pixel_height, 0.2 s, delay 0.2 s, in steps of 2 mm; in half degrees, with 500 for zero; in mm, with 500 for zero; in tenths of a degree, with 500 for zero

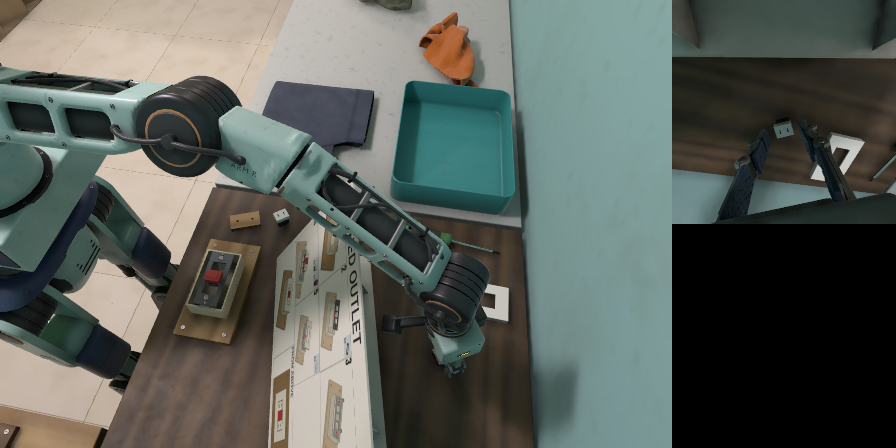R 180 754 238, 15 99 4, -30 1 96, 50. Base. Camera 1601, -1 83 55, 100 1 0

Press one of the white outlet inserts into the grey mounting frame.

R443350423500500500467 B500500500
